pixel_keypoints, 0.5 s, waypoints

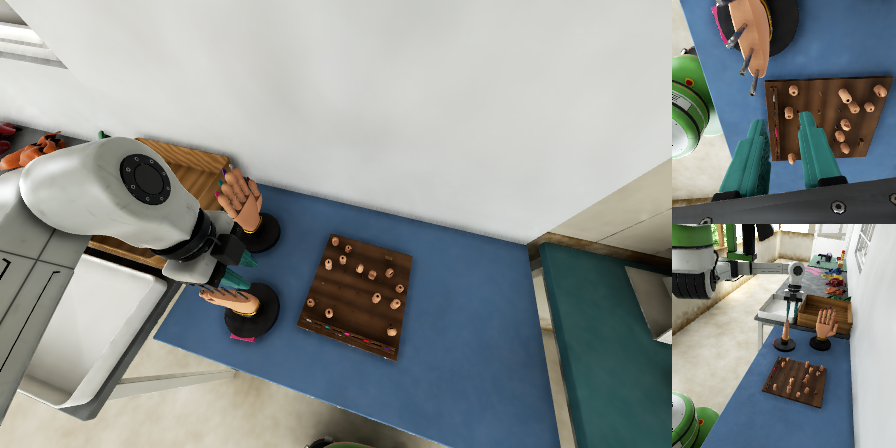R -160 84 388, 18 53 83, 15 -85 51, 28. Base. Head 10 59. Camera 1440, 0 -52 -86

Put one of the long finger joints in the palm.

R501554730503604686506571676 B500500500 E500500
